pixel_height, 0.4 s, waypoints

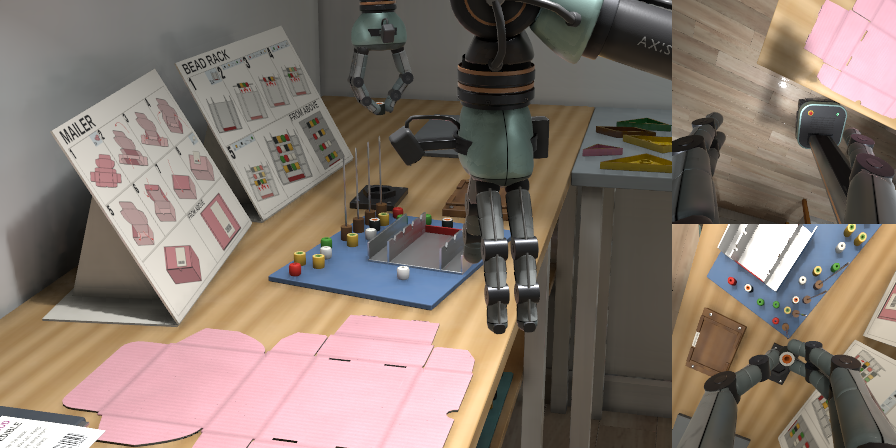R 65 398 1799, 2 99 -10, -98 0 -22, 7, tips 0 -12 145, 12 12 147, -12 12 146. L 120 337 857, 0 100 0, -8 0 100, 126, tips 0 75 145, 12 -74 147, -12 -74 147. Base. Camera 599, -1 32 95, 100 2 0

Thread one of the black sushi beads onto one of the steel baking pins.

R379118176500500500493t500507497i500494498m500495498 L491276262 B500500500
